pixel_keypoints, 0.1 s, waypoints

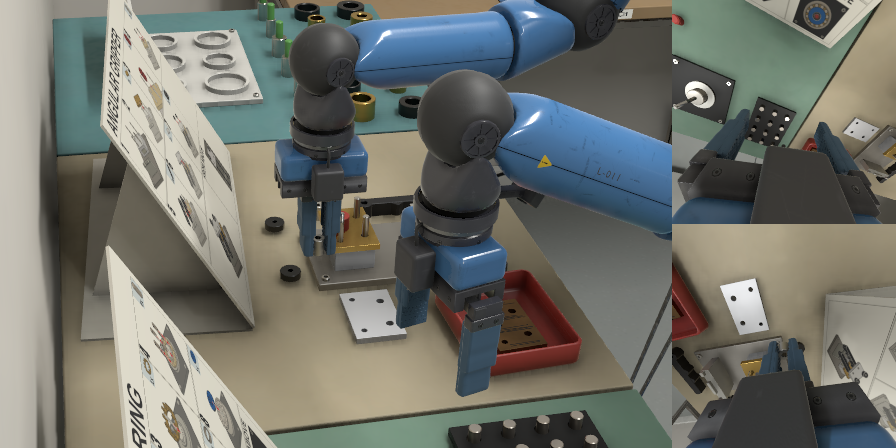R -21 19 1280, -4 85 52, -97 8 -21, 15. L 93 107 992, -3 85 53, -45 -49 75, 94. Base. Camera 770, 4 -85 -52

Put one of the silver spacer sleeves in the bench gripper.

R499340511503478509486480511 L616507501572625501638734501 B500500500
